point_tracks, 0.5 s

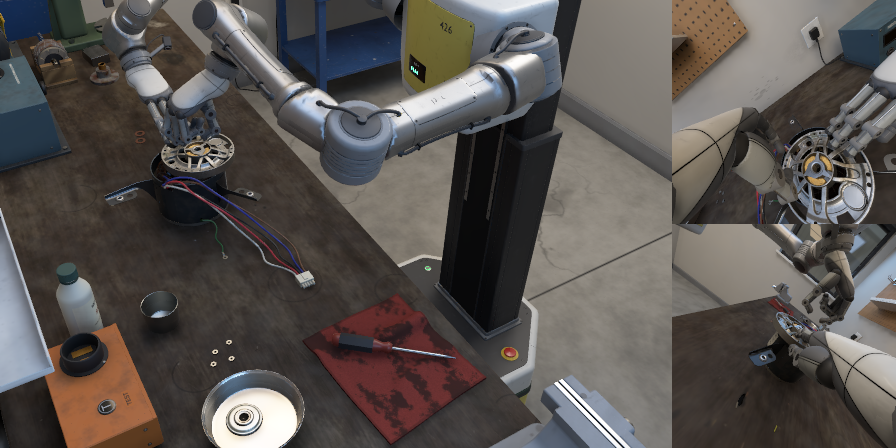R -357 -196 1536, 12 87 49, 51 37 -78, 40, tips 30 104 101, 29 155 105, 4 166 110, -19 156 105. L -269 -157 1359, -1 77 64, 85 -34 41, 14, tips 16 -30 122, 18 -72 123, 7 -47 80, -11 -44 72. Camera 1810, 0 -76 -65
0: (155.4, 77.9, 1.478)
1: (164.4, 128.0, 1.559)
2: (173.5, 135.5, 1.513)
3: (0.030, 0.104, 0.101)
4: (0.029, 0.155, 0.105)
5: (0.004, 0.166, 0.110)
6: (-0.019, 0.156, 0.105)
10: (185.6, 84.1, 1.283)
11: (201.7, 137.8, 1.366)
12: (185.2, 143.0, 1.352)
13: (0.016, -0.030, 0.122)
14: (0.018, -0.072, 0.123)
15: (0.007, -0.047, 0.080)
16: (-0.011, -0.044, 0.072)

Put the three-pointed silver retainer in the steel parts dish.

0: (158.6, 93.2, 1.500)
1: (167.9, 142.5, 1.578)
2: (175.5, 149.0, 1.539)
4: (0.028, 0.155, 0.104)
5: (0.005, 0.165, 0.110)
10: (185.5, 84.6, 1.325)
11: (201.3, 136.5, 1.409)
12: (185.1, 141.5, 1.395)
15: (0.007, -0.048, 0.080)
16: (-0.011, -0.044, 0.071)
